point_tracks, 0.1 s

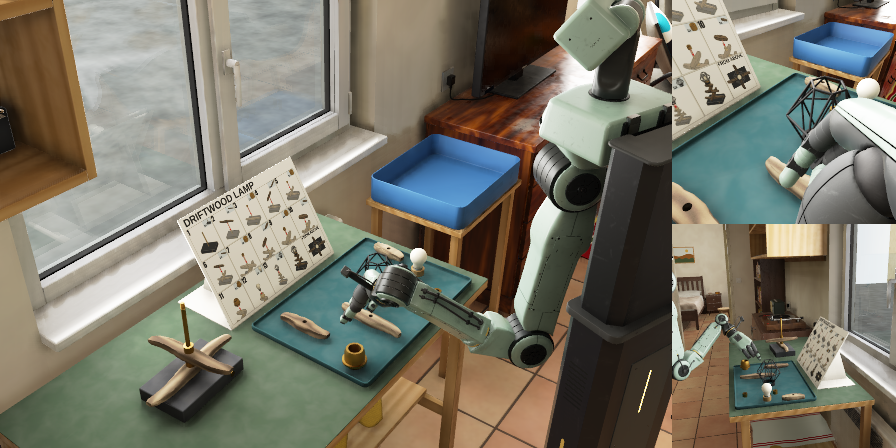R 34 199 1761, -50 63 59, 33 -50 80, 29, tips 19 23 149, 20 90 150, 8 52 89, -13 48 80. Base. Camera 1196, 0 -85 -53
0: (376.4, 277.8, 1.690)
1: (346.0, 314.1, 1.742)
2: (352.5, 301.9, 1.781)
3: (0.019, 0.023, 0.149)
4: (0.020, 0.090, 0.150)
5: (0.008, 0.052, 0.089)
6: (-0.013, 0.048, 0.080)
base: (0.000, 0.000, 0.000)

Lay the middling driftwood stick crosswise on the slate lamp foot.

0: (395.9, 275.5, 1.708)
1: (365.3, 310.5, 1.763)
2: (372.3, 298.8, 1.801)
3: (0.020, 0.023, 0.149)
5: (0.007, 0.052, 0.090)
6: (-0.014, 0.049, 0.079)
